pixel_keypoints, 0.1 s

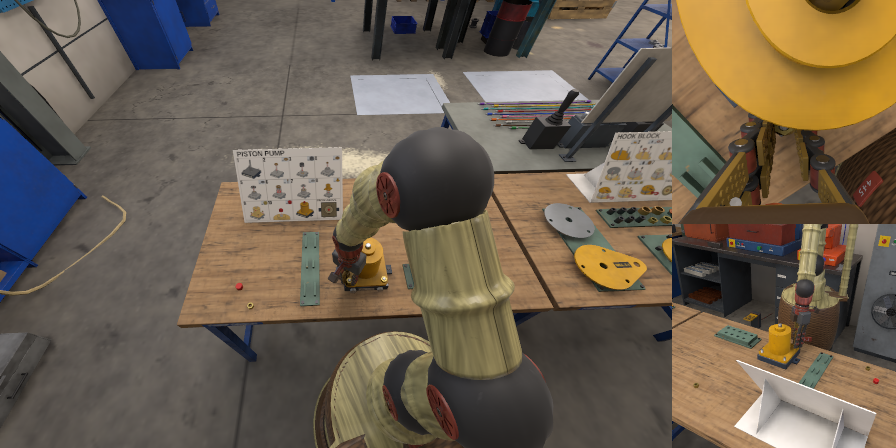R 46 187 905, 5 57 82, 85 41 -33, 19. Base. Camera 1737, 0 -61 -79

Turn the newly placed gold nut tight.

R512557500509572507516589493 B500500500
